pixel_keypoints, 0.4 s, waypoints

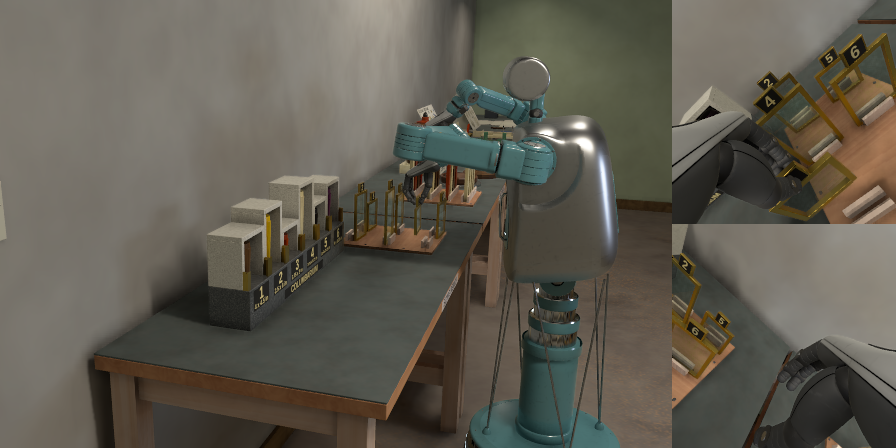R 339 -257 2439, -1 97 25, -94 -9 33, 56, tips 14 11 124, 21 82 126, 4 82 126. L 251 -73 2166, -1 97 25, 96 8 -26, 2, tips 15 -38 124, 21 -55 125, 4 -56 125. Base. Camera 612, 1 -97 -25

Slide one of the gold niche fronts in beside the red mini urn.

R598335500610388499585386500t500500500i500500500m500501500 L555398445556460446552459446t502482492i499512495m500507497 B500500500
